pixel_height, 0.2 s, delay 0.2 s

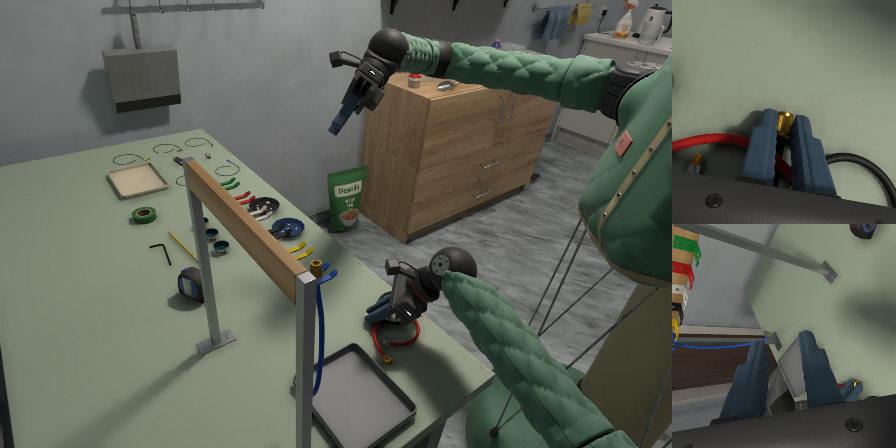R 19 316 829, -49 56 -67, -17 69 70, 25. L 112 669 662, -64 75 15, 23 0 97, 13. Camera 687, 3 55 83, 100 -5 0

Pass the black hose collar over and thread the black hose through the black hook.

R336124371 L355301022500500500487
